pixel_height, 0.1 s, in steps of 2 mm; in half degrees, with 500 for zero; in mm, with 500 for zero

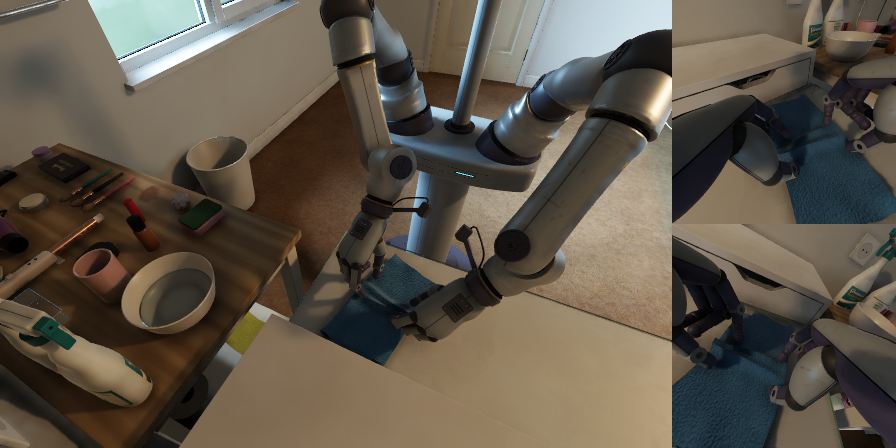R 37 593 391, 10 99 -13, -71 -2 -70, 18, tips 17 23 136, 25 79 138, 5 36 98, -11 30 88. L 111 596 319, -34 85 40, 71 -4 70, 19, tips 17 -23 137, 25 -80 139, 5 -36 98, -11 -31 88. Camera 1358, -3 73 69, 100 5 0

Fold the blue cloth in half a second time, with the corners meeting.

R366281383500500500504t500497500i500502500m500500500r500500501 L406311381500500500503t500502500i500498500m500500500r500500500
